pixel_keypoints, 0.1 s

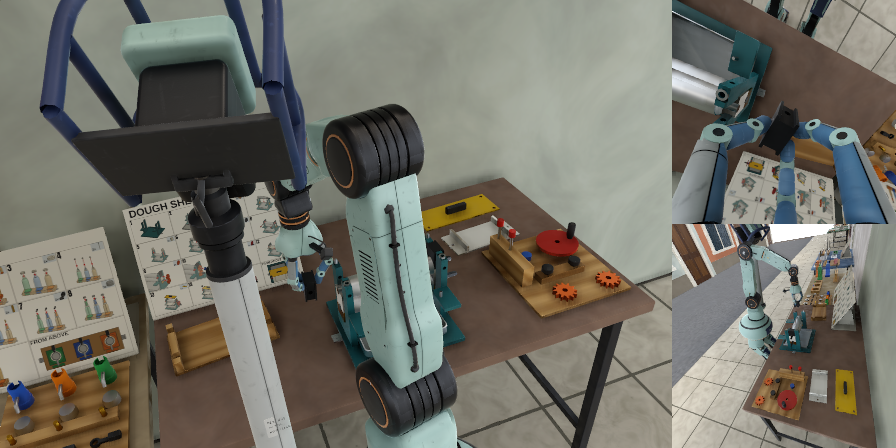R -65 119 1137, 10 83 56, -97 20 -11, 23, tips 0 -24 146, 12 12 143, -12 12 143. Base. Camera 978, -10 -82 -57

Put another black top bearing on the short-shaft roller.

R477488513490554512478558513t500515494i495492497m505491496
